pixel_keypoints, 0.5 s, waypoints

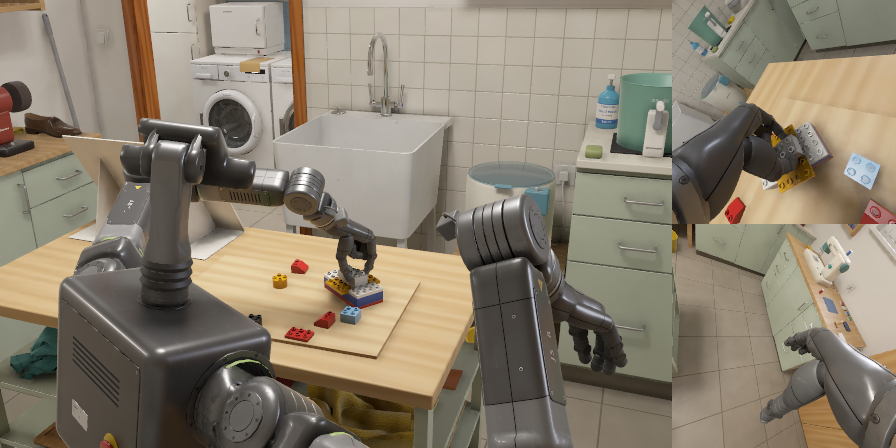R 247 168 804, 2 93 37, 87 -20 45, 96, tips 15 -12 123, 21 106 124, 4 106 125, -13 107 122, -28 104 102. L 42 100 1449, 3 93 37, -85 22 -48, 14, tips 16 -27 124, 16 -68 125, 7 -45 63, -10 -43 55, -22 -42 51. Base. Camera 687, -3 -93 -36

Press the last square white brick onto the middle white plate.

R723576498 L519501504516584506523580501t502475491i503524492m500500500r500500500l501501500 B500500500
